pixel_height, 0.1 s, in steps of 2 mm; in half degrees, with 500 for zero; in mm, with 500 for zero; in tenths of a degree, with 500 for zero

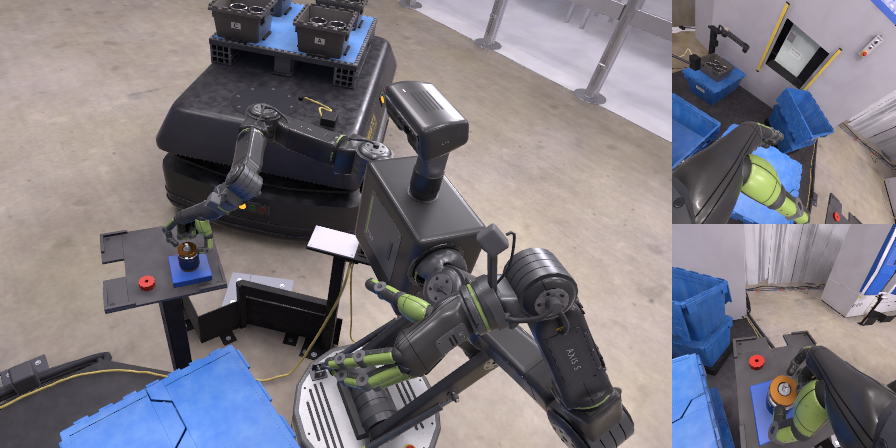R -263 846 803, -12 91 -40, -96 0 29, 29, tips 15 17 107, 17 77 107, 6 45 63, -10 43 56, -22 42 51. L 76 500 370, -76 43 48, 39 -28 87, 96, tips 15 12 123, 21 -106 124, 4 -106 125, -13 -107 122, -28 -104 102. Base. Camera 1840, 7 67 74, 99 -10 0

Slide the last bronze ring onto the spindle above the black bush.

R186244505500500500506t500495504i499505504m500498507r500498504l500498504 L354323670 B500500500
